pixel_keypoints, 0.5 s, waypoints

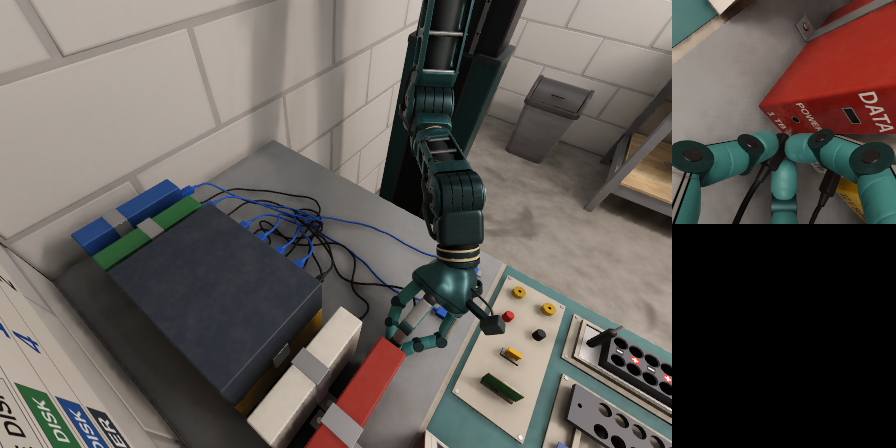R 99 186 491, -57 80 17, -82 -57 -5, 9, tips 0 -14 152, 9 5 149, -13 8 152. Base. Camera 542, 3 -64 -77

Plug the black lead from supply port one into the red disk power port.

R606595487563688489553678489t500504498i500500500m504497498 B500500500
